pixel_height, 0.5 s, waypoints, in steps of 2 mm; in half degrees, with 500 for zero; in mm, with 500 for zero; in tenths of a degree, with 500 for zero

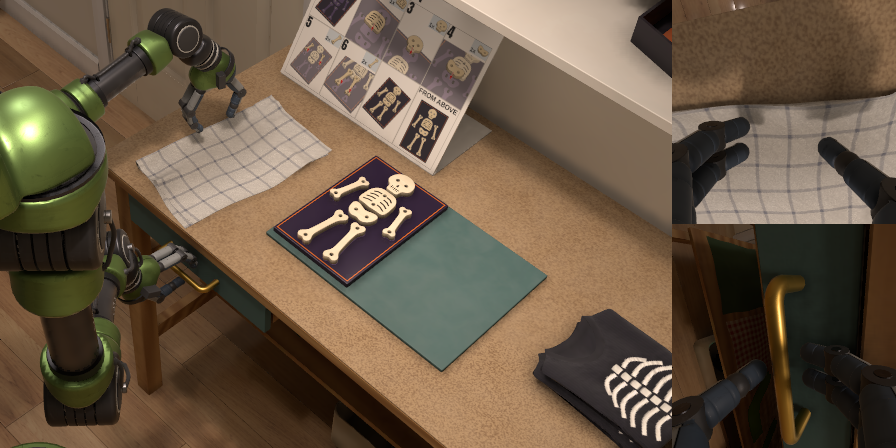R -174 1526 1268, 60 50 63, 34 -87 36, 27, tips 0 -23 146, 12 21 147, -12 22 147. L -137 1390 1547, 0 100 0, 86 0 51, 55, tips 0 37 145, 12 -36 147, -12 -36 147. Base. Camera 2248, 5 73 68, 100 -7 0

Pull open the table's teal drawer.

R181270361500500500483t500509500i500489500m500491500 L212116429500500500499t500501500i500500500m500500500 B500500500
